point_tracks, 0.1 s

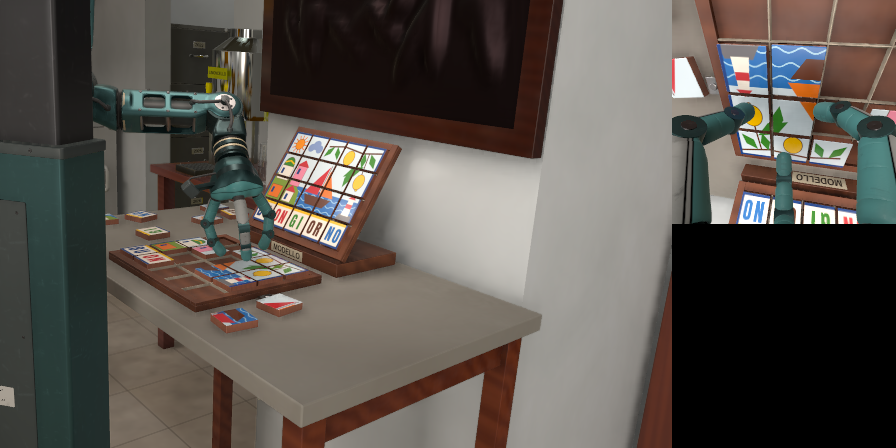R -163 41 1172, 10 98 20, -23 -17 96, 69, tips 0 -43 152, 38 22 152, -37 21 152. Base. Camera 1195, 6 -97 -24
0: (234.0, 179.2, 1.148)
1: (245.2, 251.7, 1.129)
2: (240.0, 241.3, 1.215)
3: (0.000, -0.043, 0.152)
4: (0.038, 0.022, 0.152)
5: (-0.037, 0.021, 0.152)
base: (0.000, 0.000, 0.000)

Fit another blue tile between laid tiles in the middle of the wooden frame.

0: (243.0, 180.7, 1.126)
1: (254.1, 255.3, 1.108)
2: (242.8, 243.4, 1.195)
3: (0.000, -0.045, 0.152)
4: (0.039, 0.022, 0.153)
5: (-0.039, 0.023, 0.153)
